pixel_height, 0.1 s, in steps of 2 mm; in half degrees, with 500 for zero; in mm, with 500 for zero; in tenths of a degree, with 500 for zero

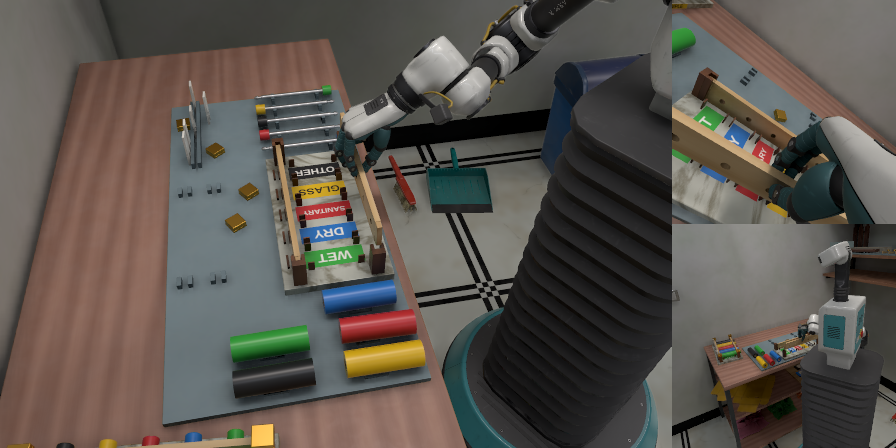R 35 671 765, -13 99 -5, -98 -13 -16, 5, tips 14 37 124, 23 56 126, 6 57 125, -10 43 56, -22 41 51. Base. Camera 1621, -1 73 68, 100 1 0

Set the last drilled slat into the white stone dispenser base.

R358167473499501501495t502517494i498491497m500493497r500500500l500500500 B500500500
